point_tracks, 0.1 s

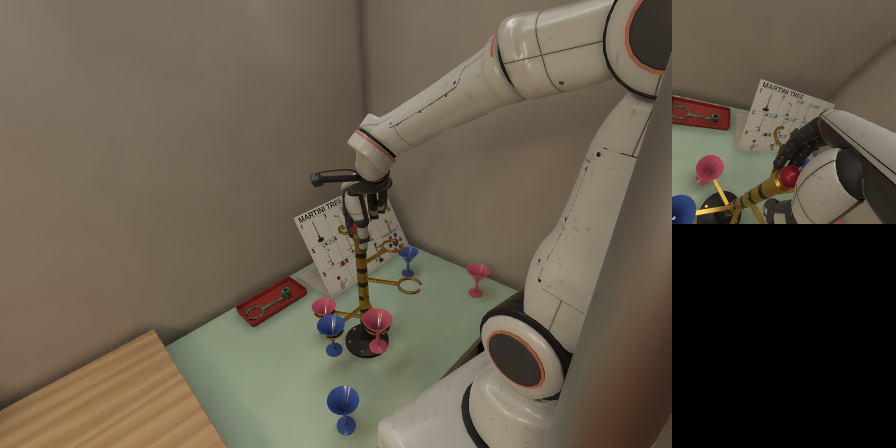R 57 29 847, 10 88 47, -15 -45 88, 42, tips 21 34 177, 34 98 178, 9 98 177, -14 57 94, -30 56 84. Base. Camera 790, -9 -87 -48
0: (355.1, 189.0, 0.791)
1: (361.7, 241.8, 0.820)
2: (356.2, 229.1, 0.875)
3: (0.021, 0.034, 0.177)
4: (0.034, 0.098, 0.178)
5: (0.009, 0.098, 0.177)
6: (-0.014, 0.057, 0.094)
7: (-0.030, 0.056, 0.084)
base: (0.000, 0.000, 0.000)

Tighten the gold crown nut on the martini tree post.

0: (355.6, 188.6, 0.790)
1: (363.7, 241.0, 0.821)
2: (354.6, 229.0, 0.874)
3: (0.021, 0.034, 0.176)
4: (0.034, 0.097, 0.178)
